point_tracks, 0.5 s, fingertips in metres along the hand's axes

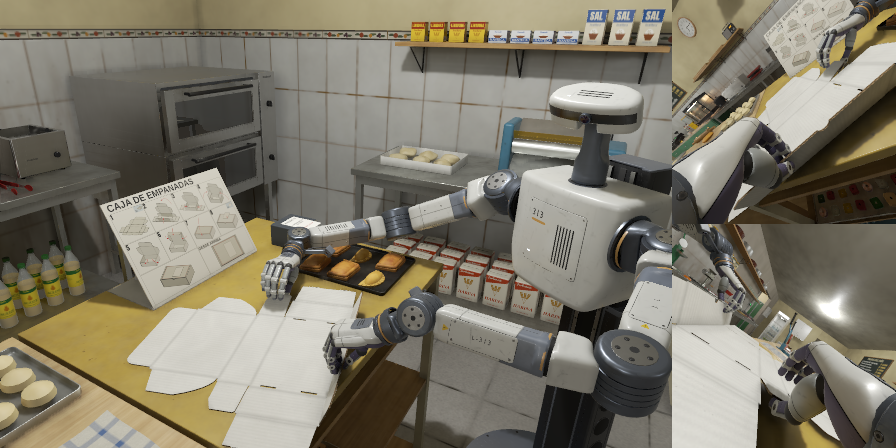R -143 192 1252, -16 92 -37, -15 -39 -91, 34, tips 15 21 124, 21 70 125, 4 70 125, -12 71 122, -27 73 109. L 11 281 974, -26 85 45, 90 38 -20, 0, tips 17 -39 124, 22 -53 125, 5 -51 123, -12 -48 121, -27 -51 110. Base. Camera 1568, 1 -93 -38
0: (289.7, 253.2, 1.296)
1: (283.1, 298.7, 1.277)
2: (277.8, 293.5, 1.228)
3 thumb: (0.015, 0.021, 0.124)
4 index: (0.021, 0.070, 0.125)
5 middle: (0.004, 0.070, 0.125)
6 ring: (-0.012, 0.071, 0.122)
7 little: (-0.027, 0.073, 0.109)
10: (357.1, 315.9, 0.920)
11: (344.9, 363.1, 0.973)
12: (336.1, 358.8, 0.976)
13 thumb: (0.017, -0.039, 0.124)
14 index: (0.022, -0.053, 0.125)
15 middle: (0.005, -0.051, 0.123)
16 ring: (-0.012, -0.048, 0.121)
17 little: (-0.027, -0.051, 0.110)
base: (0.000, 0.000, 0.000)

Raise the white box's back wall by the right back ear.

0: (285.4, 252.7, 1.287)
1: (280.4, 298.4, 1.270)
2: (276.0, 295.0, 1.228)
3 thumb: (0.014, 0.021, 0.124)
4 index: (0.021, 0.061, 0.125)
5 middle: (0.004, 0.060, 0.125)
6 ring: (-0.012, 0.061, 0.122)
7 little: (-0.027, 0.064, 0.109)
10: (359.5, 308.6, 0.913)
11: (354.6, 360.0, 0.963)
12: (331.3, 348.8, 0.973)
13 thumb: (0.015, -0.018, 0.124)
14 index: (0.022, -0.074, 0.126)
15 middle: (0.005, -0.071, 0.125)
16 ring: (-0.013, -0.074, 0.121)
17 little: (-0.027, -0.074, 0.110)
